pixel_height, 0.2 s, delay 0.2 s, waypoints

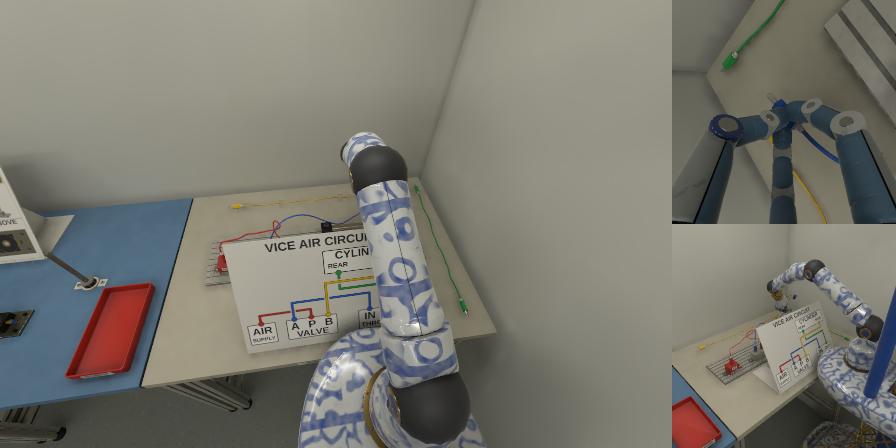R 186 651 690, 55 80 23, -73 59 -35, 1, tips 0 -3 144, 10 4 146, -11 4 146. Base. Head -8 50. Camera 736, 0 77 64, 100 0 0

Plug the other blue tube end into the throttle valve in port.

R388190119481498528499t500511493i481491487m518492488 B500500500 E500499
